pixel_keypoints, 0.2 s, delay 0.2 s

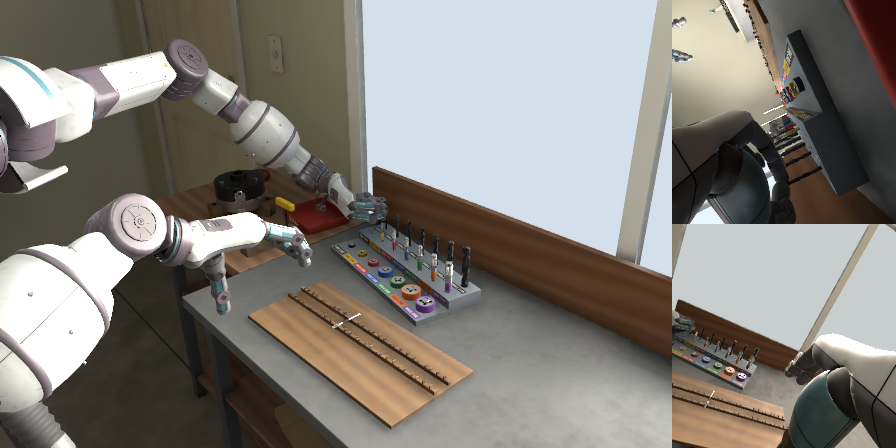R -119 86 996, 31 68 66, 81 -56 19, 119, tips 21 -14 152, 30 130 154, 6 130 154. L 136 -38 1648, 99 14 -3, 9 -44 89, 0, tips 25 -48 133, 29 -66 135, 9 -56 79. Base. Camera 790, -5 -90 -44

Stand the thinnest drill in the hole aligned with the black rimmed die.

R392503500t500500500i500500500m500500500 L506469500551478502551484502t501495497i501506496m500500500 B500500500
